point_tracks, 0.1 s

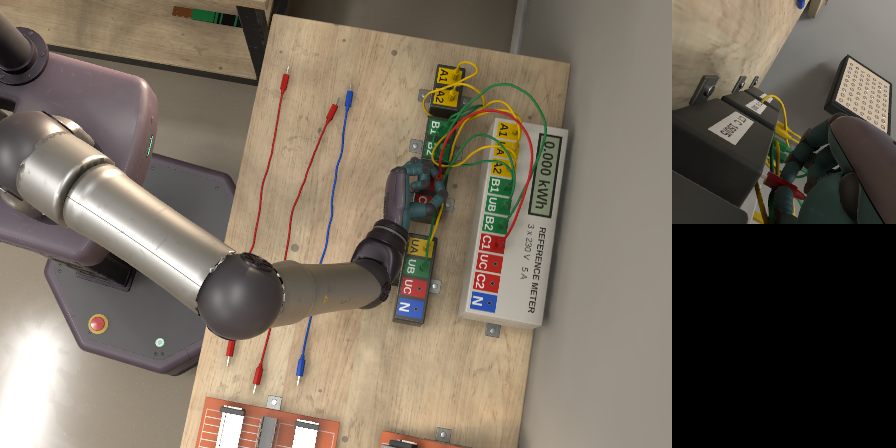R 177 -79 1382, 89 -38 26, -43 -87 23, 0, tips 18 38 105, 19 57 109, 6 45 63, -10 43 56, -22 42 51. Base. Camera 1435, -2 -20 -98
0: (378.6, 201.8, 1.352)
1: (445.5, 180.0, 1.380)
2: (439.9, 169.6, 1.385)
3: (0.018, 0.038, 0.105)
4: (0.019, 0.057, 0.109)
5: (0.006, 0.045, 0.063)
6: (-0.010, 0.043, 0.056)
7: (-0.022, 0.042, 0.051)
base: (0.000, 0.000, 0.000)

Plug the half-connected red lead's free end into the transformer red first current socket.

0: (378.3, 203.6, 1.361)
1: (444.8, 182.0, 1.389)
2: (439.2, 171.6, 1.394)
3: (0.022, 0.063, 0.086)
4: (0.025, 0.031, 0.086)
5: (0.006, 0.044, 0.062)
7: (-0.022, 0.042, 0.050)
